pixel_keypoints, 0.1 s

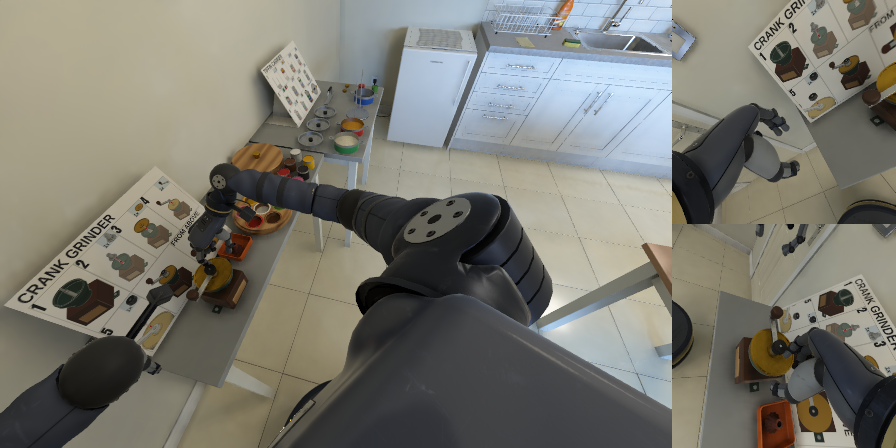R -314 85 681, -1 62 78, -70 56 -45, 26, tips 15 20 124, 14 79 125, 6 43 74, -10 40 66, -21 39 59. L -367 260 471, 0 63 78, 97 19 -15, 50, tips 15 -14 124, 24 -79 125, 7 -79 125, -10 -40 66, -21 -39 60. Base. Camera 730, 0 -62 -78

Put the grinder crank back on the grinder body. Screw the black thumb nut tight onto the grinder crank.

R371513482395547482383559487t500500500i501496500m500500500r500500500l499500500 L255684495319715497289701496t500500500i500500500m500500500r500500500l500500500 B500500500
